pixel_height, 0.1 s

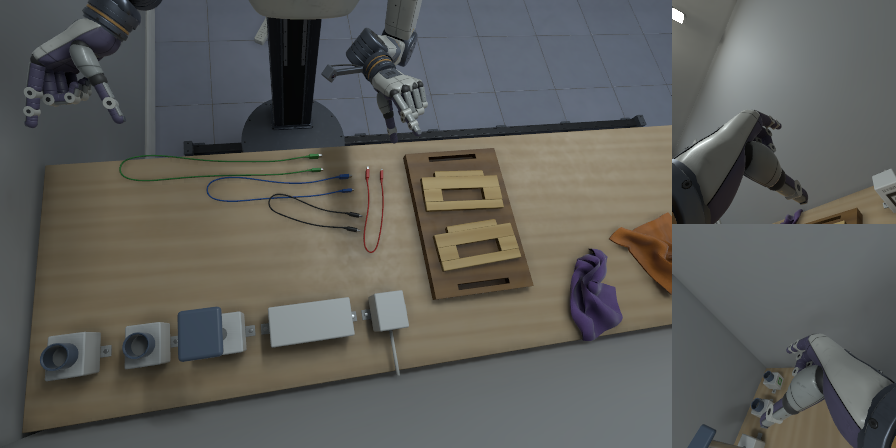R -320 509 306, 12 43 -89, -99 3 -12, 72, tips 15 -12 123, 15 105 124, 6 44 74, -10 40 66, -22 39 60. L 216 621 385, 36 39 -85, -9 92 38, 72, tips 15 12 123, 15 -105 124, 6 -44 74, -10 -41 66, -22 -39 60. Base. Camera 907, 12 95 29, 99 -13 0

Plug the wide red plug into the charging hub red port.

R074117398500500500499t500500500i500500500m500500500r500500501l500500500 L393142244507498552499t500500500i500500500m500500500r500500500l500500500 B500500500
